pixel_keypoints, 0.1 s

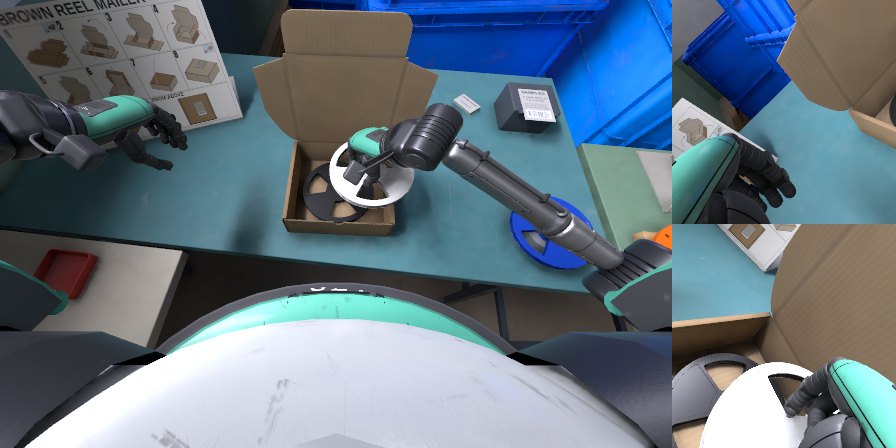R 53 -103 530, -1 41 91, -50 -79 35, 15, tips 16 27 123, 15 69 124, 7 45 63, -10 43 56, -22 42 51. L -283 -122 437, 6 29 95, -34 91 -26, 26, tips 15 -26 125, 21 -68 126, 4 -67 125, -13 -67 122, -27 -70 109. Base. Head 0 63. Camera 561, 0 -41 -91

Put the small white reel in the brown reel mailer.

R500357518502426520497416509t503535485i507464484m500499501r500499500l501500500 L273314500328412498344375501t500499500i500500500m500500501r500500500l500500500
